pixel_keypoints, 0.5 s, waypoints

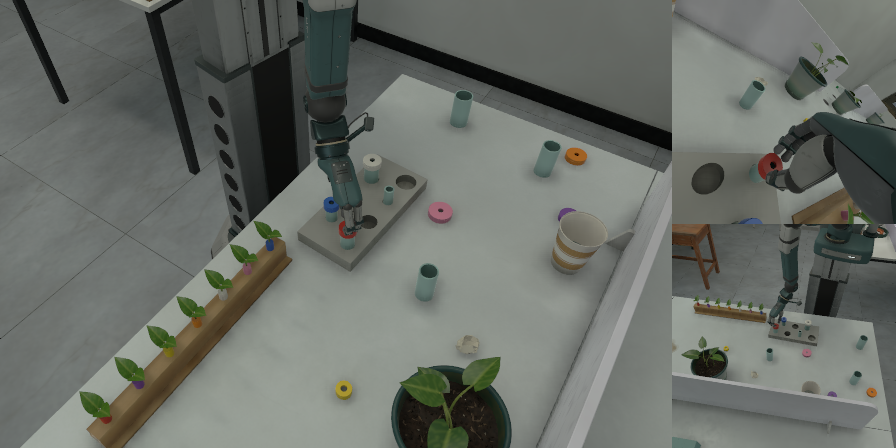R 23 -9 1103, 0 65 76, 25 74 -63, 24, tips 15 27 125, 25 67 126, 7 65 126. Base. Camera 938, 0 -65 -76

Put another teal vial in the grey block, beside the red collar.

R521431485517482488524509484t500494499i499507499m500508500
